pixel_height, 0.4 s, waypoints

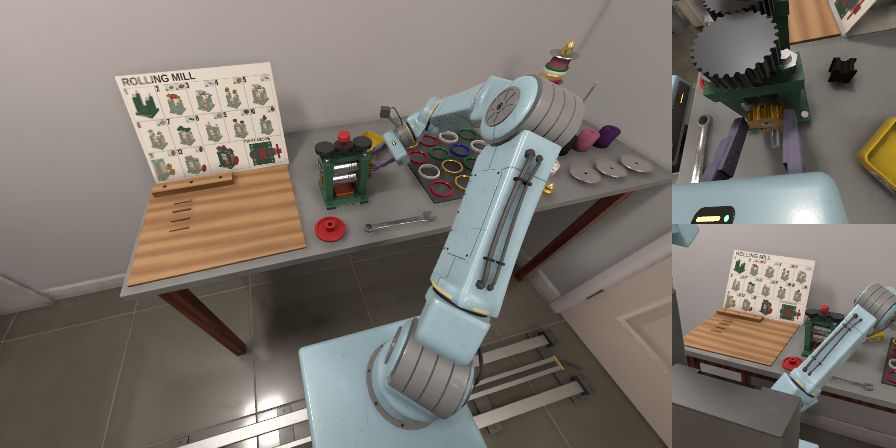R 99 448 613, -85 50 -18, -25 -8 96, 42. Base. Camera 557, 0 78 63, 100 0 0

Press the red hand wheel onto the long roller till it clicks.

R371154109500500500509 B500500500
